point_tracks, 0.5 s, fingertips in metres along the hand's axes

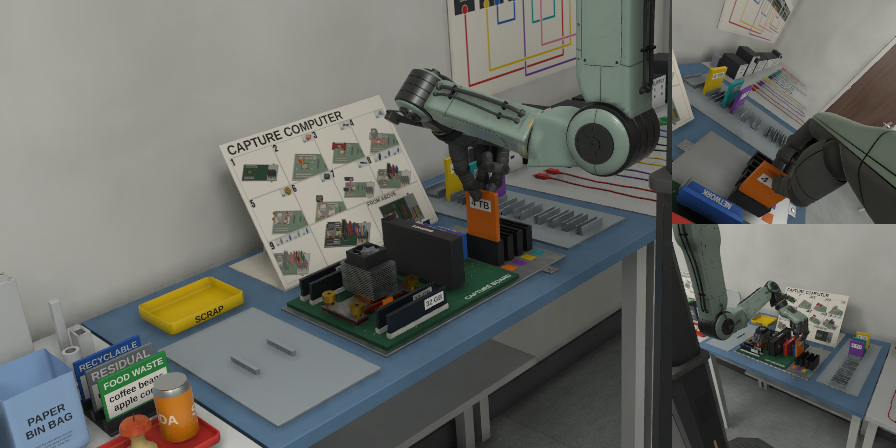R 267 -65 1603, 20 88 43, 76 -42 50, 4, tips 19 43 148, 31 66 150, 8 67 150, -13 52 68. Base. Camera 1493, -11 -93 -36
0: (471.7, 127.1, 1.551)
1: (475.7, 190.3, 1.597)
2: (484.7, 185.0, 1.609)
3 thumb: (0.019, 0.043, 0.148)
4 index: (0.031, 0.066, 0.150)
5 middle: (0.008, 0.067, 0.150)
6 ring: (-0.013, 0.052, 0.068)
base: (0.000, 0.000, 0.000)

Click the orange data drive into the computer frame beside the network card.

0: (473.1, 148.7, 1.565)
1: (477.8, 210.2, 1.612)
2: (485.1, 205.8, 1.622)
3 thumb: (0.021, 0.058, 0.143)
4 index: (0.029, 0.058, 0.147)
5 middle: (0.008, 0.061, 0.147)
